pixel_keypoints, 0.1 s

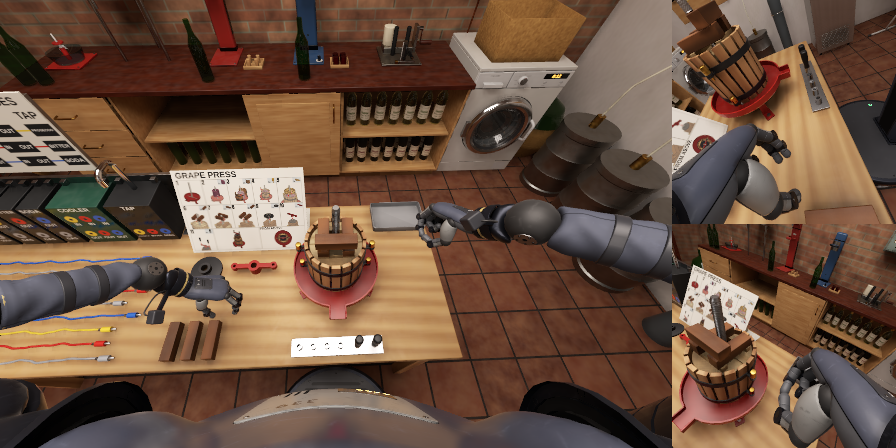R 198 33 596, -38 61 69, -26 -79 55, 0, tips 18 39 106, 20 51 107, 6 44 68, -10 41 61, -21 40 55. L -312 242 708, -1 75 66, -94 22 -26, 42, tips 14 -18 124, 24 -75 125, 7 -75 125, -10 -40 66, -21 -40 59. Base. Head 0 55. Camera 831, 0 -57 -82

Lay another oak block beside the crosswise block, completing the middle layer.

R620469501586527497580512504t500501500i500498499m500500500r500500500l500500500 L367608524368645526391639519t500500500i500500500m500500500r500500500l500500500 B500500500
